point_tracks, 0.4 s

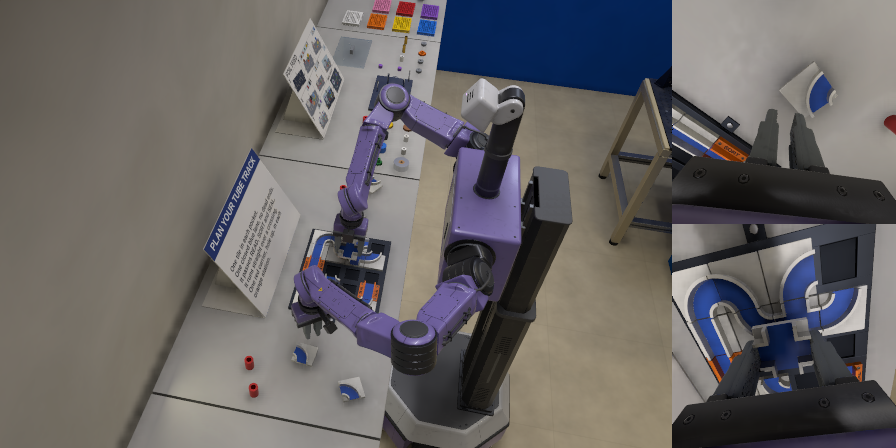R 40 75 1793, -3 68 73, 98 18 -12, 58. L -65 288 1587, -3 68 73, -92 27 -28, 18. Base. Camera 1425, 3 -69 -73
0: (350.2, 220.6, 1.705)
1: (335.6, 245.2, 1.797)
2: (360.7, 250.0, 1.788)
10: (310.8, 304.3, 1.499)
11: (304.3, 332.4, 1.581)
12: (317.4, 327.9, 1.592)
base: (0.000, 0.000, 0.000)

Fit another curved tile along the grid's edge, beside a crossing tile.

0: (354.8, 236.6, 1.679)
1: (341.2, 261.5, 1.770)
2: (363.6, 265.3, 1.763)
10: (304.4, 318.5, 1.485)
11: (298.3, 346.8, 1.566)
12: (311.1, 341.2, 1.579)
